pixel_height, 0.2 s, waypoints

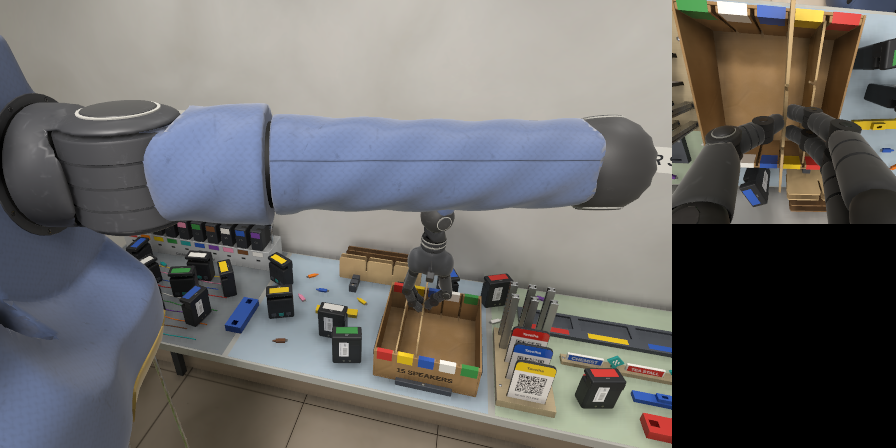R 224 770 878, -2 100 1, -96 -2 27, 0, tips 0 -10 175, 15 11 178, -15 11 178. Base. Camera 923, -1 51 86, 100 1 0

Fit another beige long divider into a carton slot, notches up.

R423310123500500500501t500506497i500494498m500494498 B500500500
